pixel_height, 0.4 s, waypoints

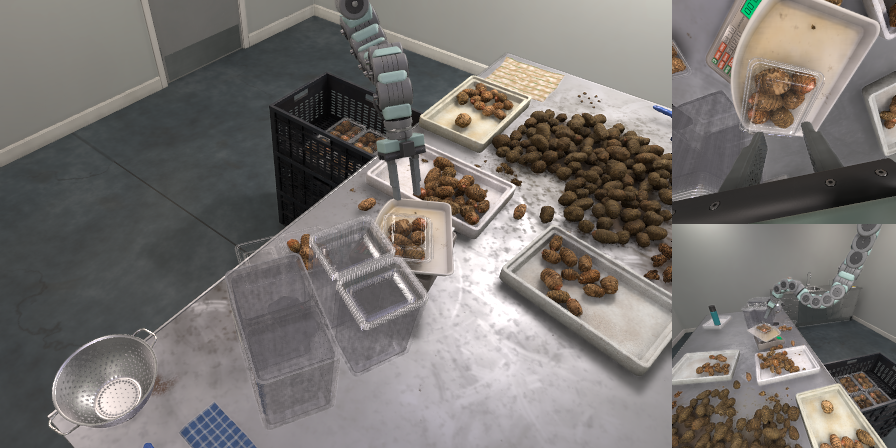R 196 889 1007, 18 87 -45, 93 0 36, 45. Base. Camera 1146, 1 71 71, 100 -2 0

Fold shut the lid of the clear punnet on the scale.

R407185280500500500553 B500500500
